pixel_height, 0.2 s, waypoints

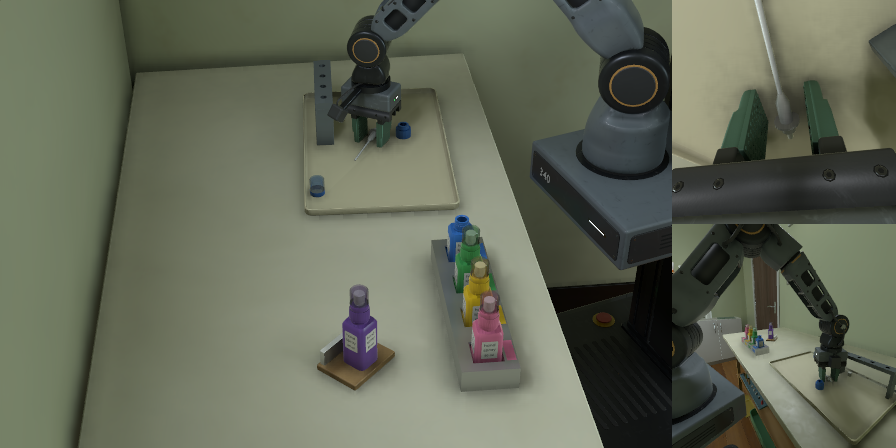R 35 1064 1753, 1 100 0, -90 1 44, 34. Base. Camera 1082, -2 58 81, 100 3 0

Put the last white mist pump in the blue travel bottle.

R372123039500501500487 B500500500
